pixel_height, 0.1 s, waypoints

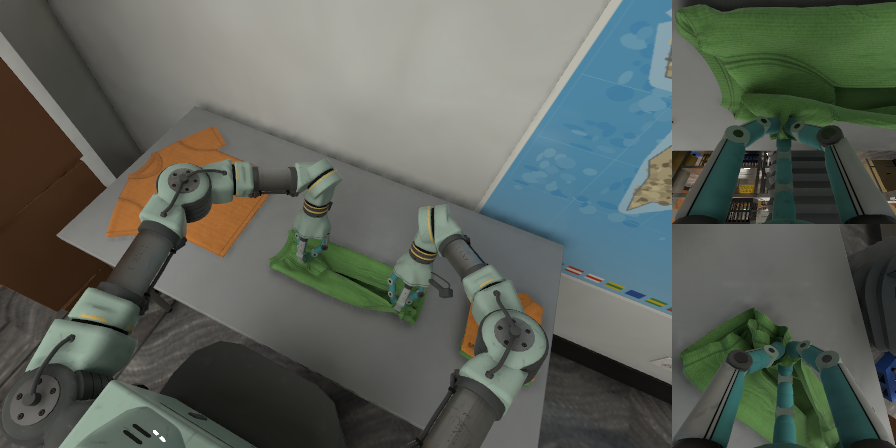R 182 821 291, -20 88 -42, -97 -24 -3, 3, tips 0 -7 147, 8 6 148, -9 7 147. L -54 817 416, -16 93 -34, 98 19 4, 3, tips 0 8 147, 8 -6 146, -9 -5 146. Base. Camera 888, 2 85 53, 100 -3 0

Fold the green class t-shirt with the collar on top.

R400300051500500500526t500525484i468480473m528482477 L308254056501500500521t500476484i473517477m528517477 B500500500
